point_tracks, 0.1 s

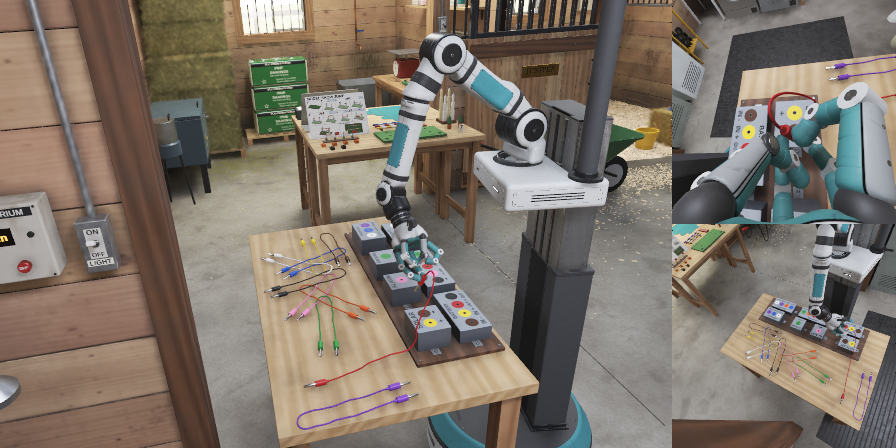R 239 135 1366, 32 88 -35, -55 47 69, 25, tips 0 28 100, 26 -8 108, 12 12 147, -12 12 147, -26 -9 108. Base. Camera 891, -5 -91 -42
0: (406.5, 233.6, 1.408)
1: (428.3, 269.5, 1.351)
2: (417.3, 276.1, 1.381)
3: (0.000, 0.028, 0.100)
4: (0.026, -0.008, 0.108)
5: (0.012, 0.012, 0.147)
6: (-0.012, 0.012, 0.147)
7: (-0.026, -0.009, 0.108)
base: (0.000, 0.000, 0.000)

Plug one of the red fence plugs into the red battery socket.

0: (417.9, 233.2, 1.435)
1: (438.6, 267.4, 1.372)
2: (432.5, 272.6, 1.393)
3: (0.000, 0.028, 0.099)
4: (0.026, -0.009, 0.108)
5: (0.000, 0.010, 0.143)
6: (0.000, 0.010, 0.143)
7: (-0.026, -0.008, 0.109)
